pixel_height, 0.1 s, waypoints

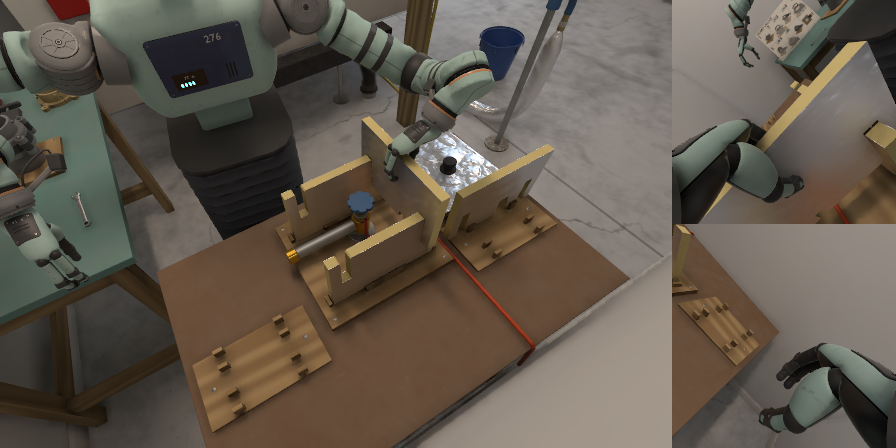R -455 474 269, 0 100 0, 52 0 -85, 36, tips 12 15 105, 18 64 105, 3 64 105. L 96 517 492, -7 100 -4, 87 8 49, 17, tips 12 -26 104, 17 -55 106, 3 -55 106. Base. Camera 725, -5 81 58, 100 6 0

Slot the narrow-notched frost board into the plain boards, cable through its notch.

R076266251500500500501t500500500i499501500m500501500 L398173200500500500485t500496499i500502500m500502499 B500500500
